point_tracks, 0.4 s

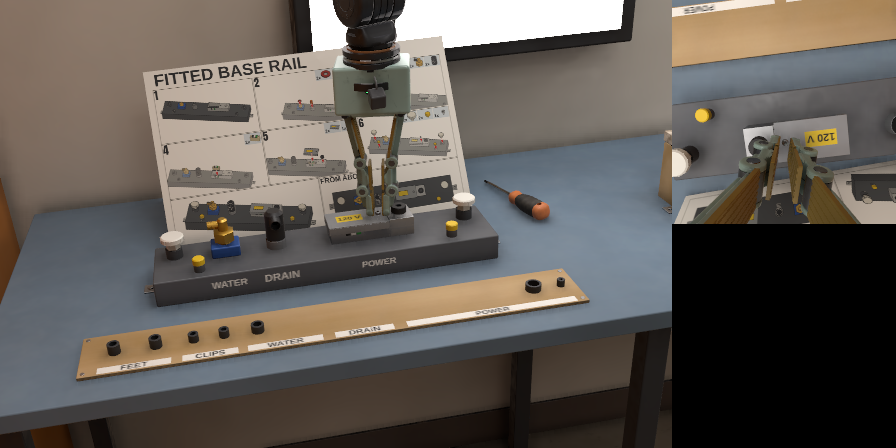R 71 -41 1366, 6 89 44, -99 2 11, 13. Base. Camera 677, -6 -89 -45
0: (373.9, 131.9, 1.313)
1: (386.8, 198.7, 1.364)
2: (367.1, 199.1, 1.368)
base: (0.000, 0.000, 0.000)

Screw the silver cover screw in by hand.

0: (371.5, 132.2, 1.312)
1: (383.7, 197.2, 1.370)
2: (365.5, 201.2, 1.360)
